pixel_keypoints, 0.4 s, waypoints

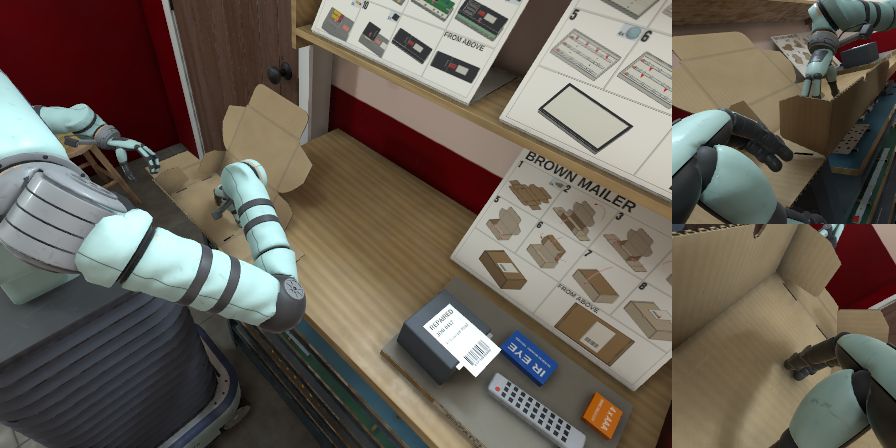R -267 -28 931, -3 64 77, -66 -59 46, 81, tips 13 -9 103, 18 89 104, 4 90 105. L -512 -133 979, 34 91 22, -94 31 14, 48, tips 13 -9 105, 18 -69 105, 4 -70 105. Base. Camera 1536, 7 -69 -72

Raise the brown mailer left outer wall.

R384434508404501508385471504t503503501i500500500m501497501 L275372516296439535314420519t500500500i500499501 B500500500
